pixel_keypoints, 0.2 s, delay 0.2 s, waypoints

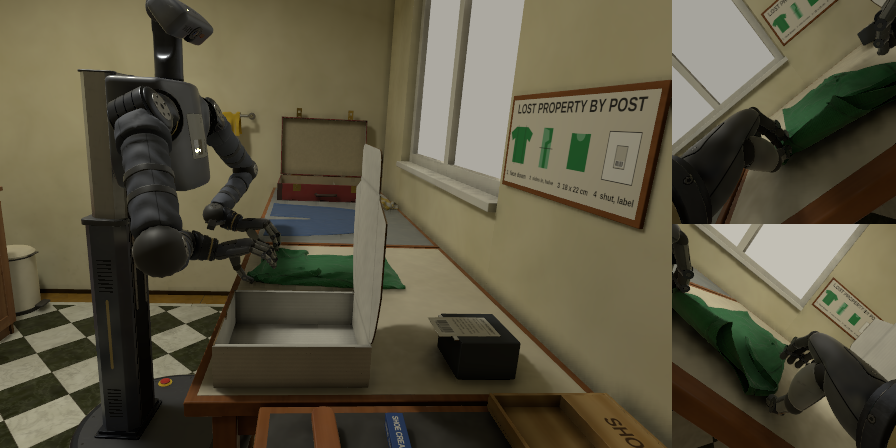R -200 124 1181, 58 74 35, 77 -63 6, 59, tips 15 6 123, 21 80 125, 4 80 125, -13 80 122, -27 82 109. L -205 79 1408, 55 83 13, -83 51 21, 0, tips 16 -47 121, 22 -59 126, 4 -56 124, -12 -51 121, -28 -53 110. Base. Camera 442, 5 -97 -23

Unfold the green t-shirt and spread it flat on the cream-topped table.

R406502492416567492439547502t500505501i500498500m500499500r500497500l500497500 L415489500434537500438533500t502482491i498517493m500505498l500499500 B500500500
